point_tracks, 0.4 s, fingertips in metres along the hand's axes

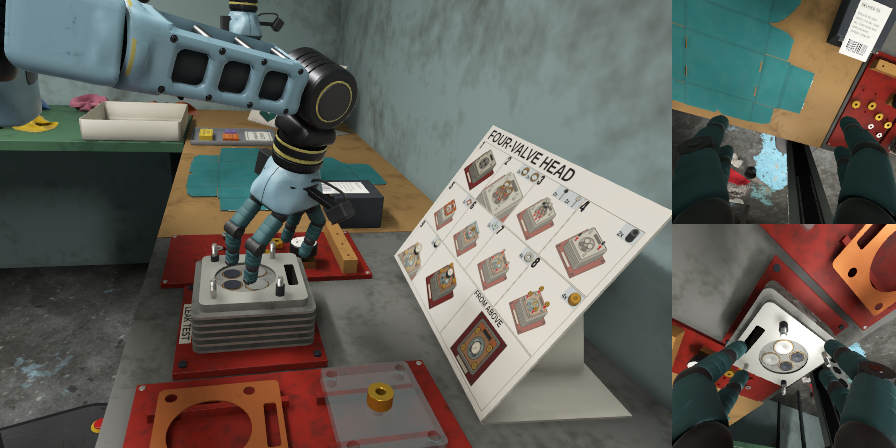R -83 36 616, -28 81 52, -62 26 -74, 80, tips 18 -46 130, 19 50 131, -19 47 131, -19 -48 131. L -205 -327 1067, -7 92 38, 48 37 -80, 112, tips 19 66 131, 19 -66 131, -19 -66 131, -19 66 131. Base. Camera 1213, 7 -92 -38
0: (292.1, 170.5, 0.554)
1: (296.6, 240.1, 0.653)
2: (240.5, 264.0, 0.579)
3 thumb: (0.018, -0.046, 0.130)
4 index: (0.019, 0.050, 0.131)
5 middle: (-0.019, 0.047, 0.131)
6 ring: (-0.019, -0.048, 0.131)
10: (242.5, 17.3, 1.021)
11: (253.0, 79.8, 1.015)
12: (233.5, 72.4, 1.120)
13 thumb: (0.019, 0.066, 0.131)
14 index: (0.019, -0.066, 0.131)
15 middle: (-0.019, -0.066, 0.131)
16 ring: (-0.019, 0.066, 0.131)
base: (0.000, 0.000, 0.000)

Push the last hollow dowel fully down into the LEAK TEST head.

0: (290.9, 175.6, 0.557)
1: (285.5, 248.5, 0.642)
2: (252.0, 263.0, 0.597)
3 thumb: (0.018, -0.026, 0.111)
4 index: (0.019, 0.028, 0.112)
5 middle: (-0.019, 0.026, 0.111)
6 ring: (-0.019, -0.027, 0.112)
